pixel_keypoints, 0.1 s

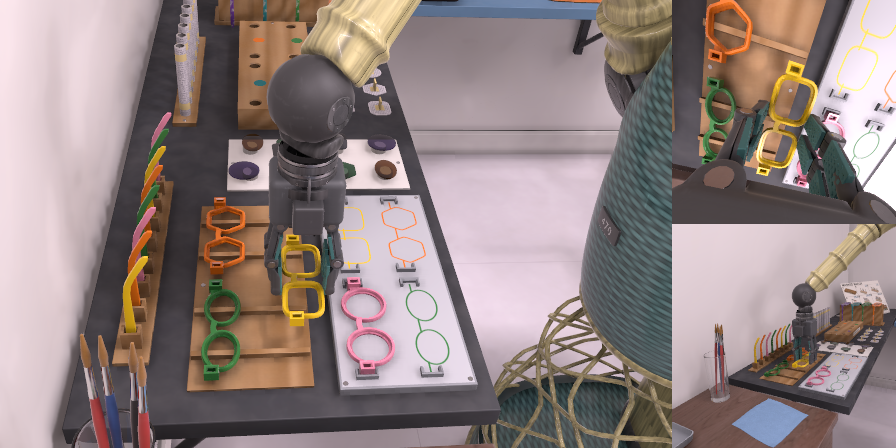R -40 55 854, -7 78 62, 99 0 11, 49. Camera 640, 6 -78 -63

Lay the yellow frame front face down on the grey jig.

R490411546460531543510530542
